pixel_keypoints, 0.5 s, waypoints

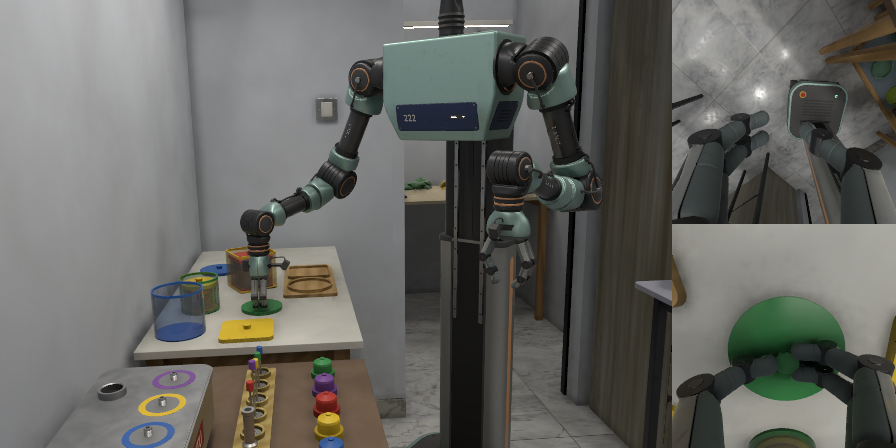R -205 227 1598, 3 98 18, 2 18 -98, 11, tips 0 -14 127, 12 15 129, -12 13 129. L 361 115 1222, 3 98 19, -76 -10 64, 31, tips 0 24 146, 12 -23 147, -12 -23 147. Base. Camera 1323, -3 -98 -19

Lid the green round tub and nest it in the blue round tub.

R409516490412578488411581494t500514491i500486493m500488494 L670497500655577502681582498t500501501i500500500m500500500 B500500500
